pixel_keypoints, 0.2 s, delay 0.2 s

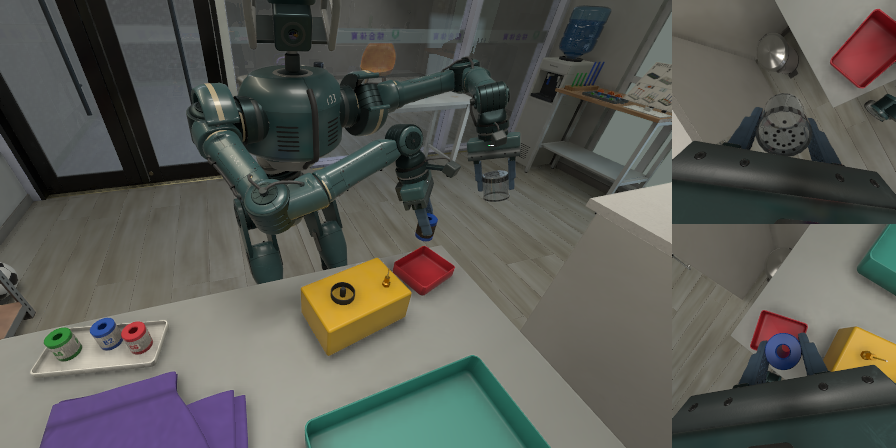R 215 0 735, 37 83 42, -37 54 -75, 40. L 399 -97 789, 24 90 37, -85 1 53, 59. Base. Camera 615, 4 -80 -60

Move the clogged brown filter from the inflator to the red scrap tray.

R581468582594518576594535590 L655369500642442496672439504
